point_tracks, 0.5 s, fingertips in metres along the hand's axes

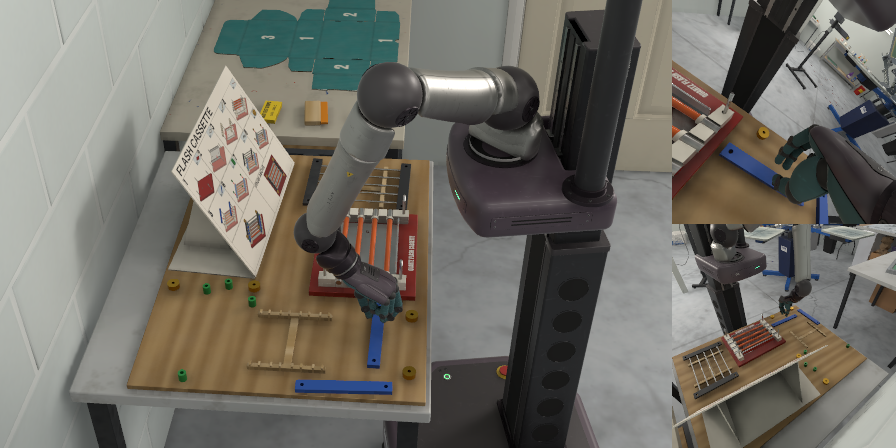R 79 172 1807, 1 77 63, 99 6 -9, 13, tips 15 33 124, 23 61 125, 6 61 125, -10 40 66, -21 39 59. Base. Camera 1345, -1 -78 -63
0: (377.0, 265.7, 1.731)
1: (367.5, 311.4, 1.808)
2: (384.3, 312.5, 1.805)
3 thumb: (0.015, 0.033, 0.124)
4 index: (0.023, 0.061, 0.125)
5 middle: (0.006, 0.061, 0.125)
6 ring: (-0.010, 0.040, 0.066)
7 little: (-0.021, 0.039, 0.059)
base: (0.000, 0.000, 0.000)

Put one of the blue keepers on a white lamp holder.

0: (377.3, 271.1, 1.739)
1: (362.3, 316.0, 1.817)
2: (390.1, 317.9, 1.812)
3 thumb: (0.015, 0.022, 0.124)
4 index: (0.023, 0.072, 0.125)
5 middle: (0.006, 0.072, 0.125)
7 little: (-0.022, 0.039, 0.059)
